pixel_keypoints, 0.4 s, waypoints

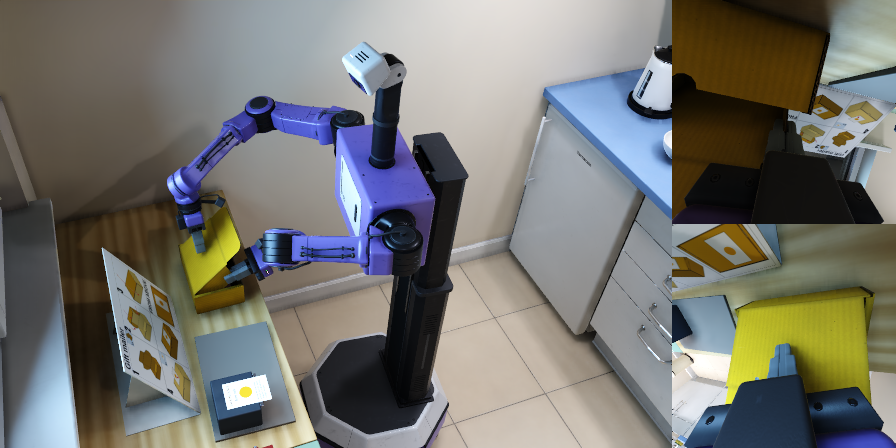R -399 71 2068, 14 89 43, -34 -36 87, 0. L -311 154 2038, -89 45 -6, 38 67 -64, 5. Base. Camera 1629, 3 -73 -69

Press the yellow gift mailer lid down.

R355481501365537501364533501 L429549500395586496390569503 B500500500
